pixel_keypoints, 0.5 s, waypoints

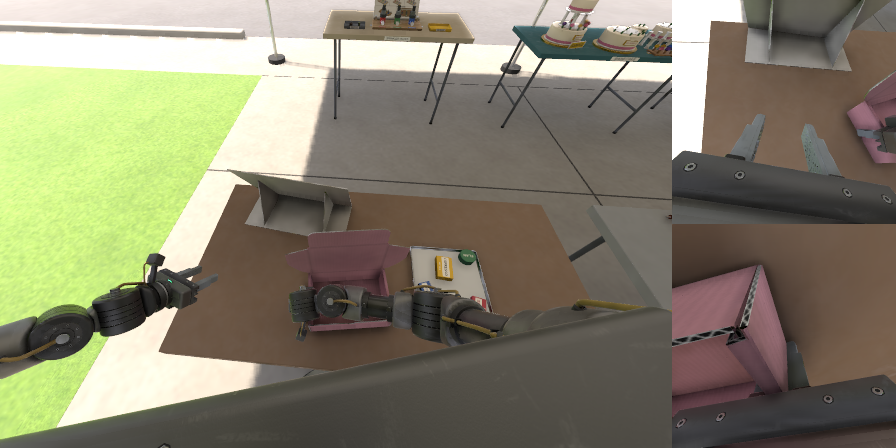R -83 258 819, -2 26 97, -100 5 -3, 9. L -364 140 684, 31 -16 94, 91 34 -25, 48. Base. Head -10 54. Camera 1615, 0 -59 -81

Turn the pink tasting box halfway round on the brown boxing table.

R472607520480605516474605519 L328600500 B500500500 E501500
